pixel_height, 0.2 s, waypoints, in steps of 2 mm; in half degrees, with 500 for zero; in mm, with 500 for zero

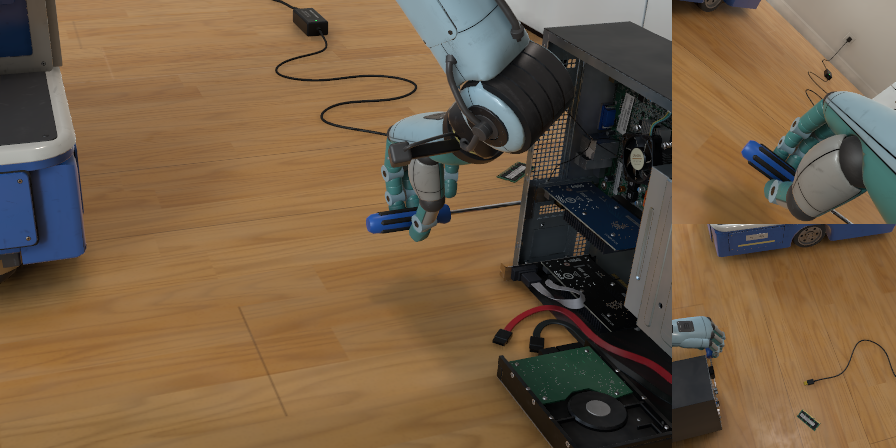R 97 483 920, -2 98 22, -37 -21 91, 18, tips 18 38 148, 25 74 149, 5 73 149, -16 72 145, -33 70 130. Camera 573, 1 47 88, 100 -3 0

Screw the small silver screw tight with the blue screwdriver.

R412214046506500501485t497519494i499488496m501492496r500498499l500500500
